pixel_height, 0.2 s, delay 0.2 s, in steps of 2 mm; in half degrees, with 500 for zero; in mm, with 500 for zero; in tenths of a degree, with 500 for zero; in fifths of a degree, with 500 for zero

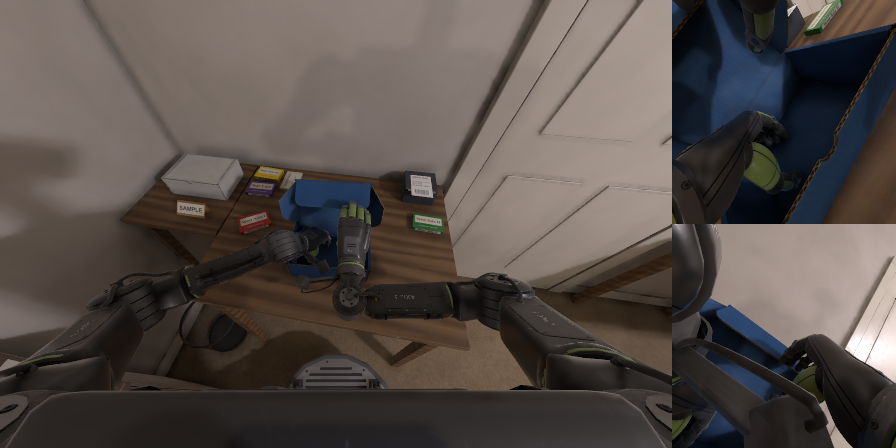R 31 473 377, 8 54 84, 4 -84 54, 54, tips 15 13 124, 21 81 126, 4 84 124, -13 81 122, -28 83 109. L -56 632 376, -1 100 9, -54 7 -84, 57, tips 15 -11 124, 21 -83 126, 4 -83 125, -13 -83 122, -28 -85 110. Base. Head 0 52. Camera 1412, 0 79 62, 100 0 0

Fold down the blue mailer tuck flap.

R347217489485500501509t500494500i500506500m500501500r500505500l500505500 L317254382502499499484t506493501i500500500m500499500r500500500 B500500500
